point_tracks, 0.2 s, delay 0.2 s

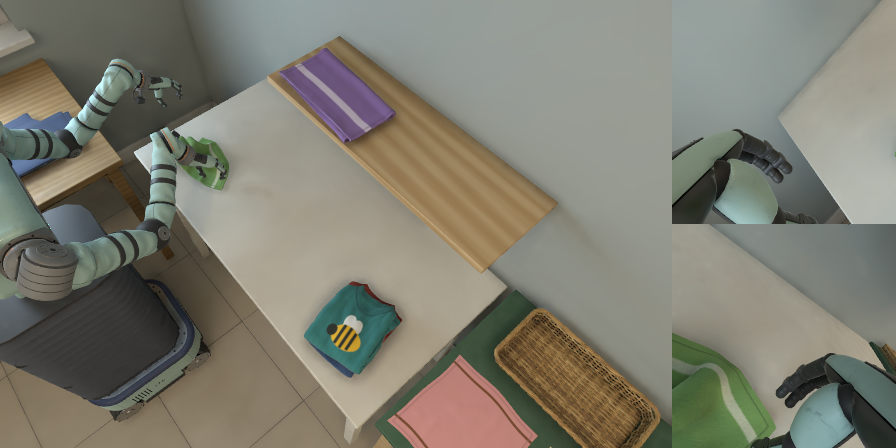R -403 -160 1522, 0 51 86, 100 -2 1, 43, tips 13 12 105, 18 67 106, 3 67 106. L -560 -424 1591, 8 45 89, -77 60 -24, 43, tips 12 -12 105, 18 -67 106, 4 -68 105. Base. Camera 1276, 0 -51 -86
0: (202.7, 150.3, 1.419)
1: (202.0, 174.1, 1.522)
2: (221.4, 173.8, 1.522)
3: (0.013, 0.012, 0.105)
4: (0.018, 0.067, 0.106)
5: (0.003, 0.067, 0.106)
10: (156.3, 73.0, 1.484)
11: (163.0, 103.9, 1.583)
12: (178.8, 94.0, 1.598)
13: (0.012, -0.012, 0.105)
14: (0.018, -0.067, 0.106)
15: (0.004, -0.068, 0.105)
base: (0.000, 0.000, 0.000)

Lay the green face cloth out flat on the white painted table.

0: (202.9, 150.9, 1.420)
1: (202.1, 174.2, 1.524)
2: (221.4, 174.9, 1.522)
3: (0.013, 0.011, 0.105)
5: (0.003, 0.068, 0.106)
10: (156.3, 72.9, 1.484)
11: (163.0, 103.9, 1.583)
12: (178.8, 93.9, 1.598)
13: (0.013, -0.011, 0.105)
